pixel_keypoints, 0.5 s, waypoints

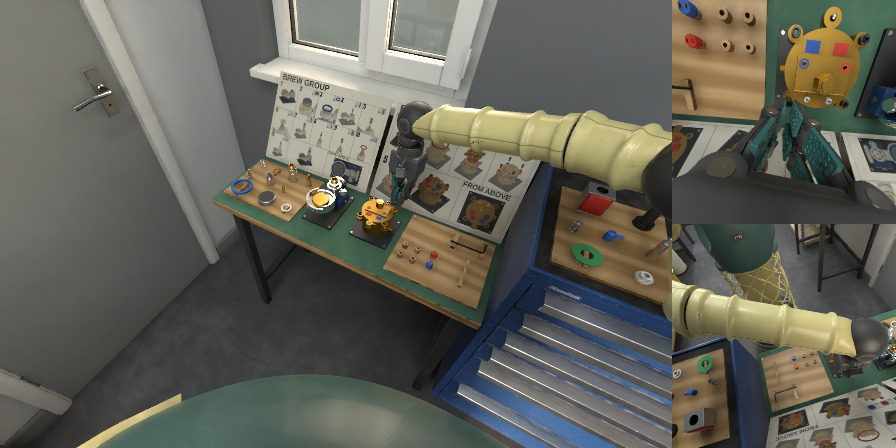R 184 -82 912, 0 68 74, -75 -49 45, 9. Camera 1472, 0 -67 -74

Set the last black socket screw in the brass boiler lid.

R569408508566462509560457505
